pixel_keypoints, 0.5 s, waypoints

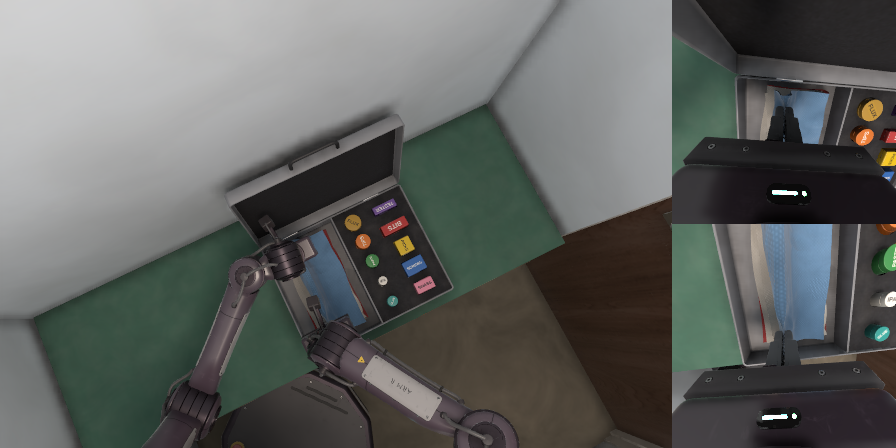R -13 237 1203, 0 -3 100, 89 -45 -2, 2. L -98 69 1232, 1 -2 100, 89 -45 -2, 2. Base. Camera 2110, 0 -18 -98

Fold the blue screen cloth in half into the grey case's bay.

R489671503488654503494650503 L451550504462539504451547504 B500500500
